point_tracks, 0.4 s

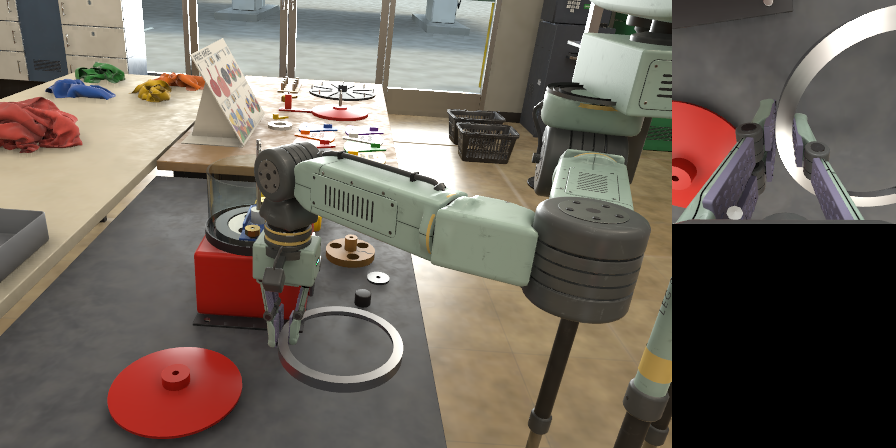R -74 155 812, -6 91 42, 98 13 -12, 13. Base. Camera 554, 6 -91 -42
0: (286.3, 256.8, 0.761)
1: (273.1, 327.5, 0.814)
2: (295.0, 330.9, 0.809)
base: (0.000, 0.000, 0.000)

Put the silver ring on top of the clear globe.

0: (275.7, 172.8, 0.741)
1: (267.5, 251.4, 0.792)
2: (281.1, 253.4, 0.790)
